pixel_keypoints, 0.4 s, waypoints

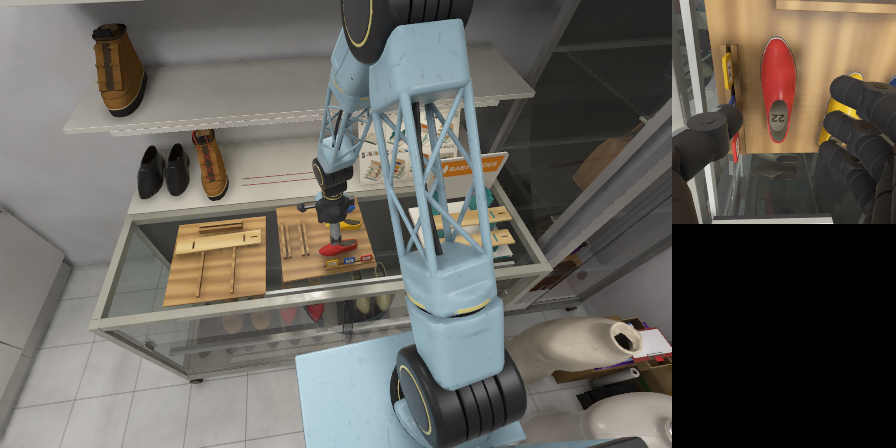R -13 14 1015, -2 55 84, -17 -83 54, 66, tips 0 -46 176, 30 44 178, 0 43 178, -30 44 178. Base. Head -12 53. Camera 1871, 0 -60 -80

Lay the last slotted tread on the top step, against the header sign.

R445475513451521516449493510t500500500i500501500m500500500r500500500
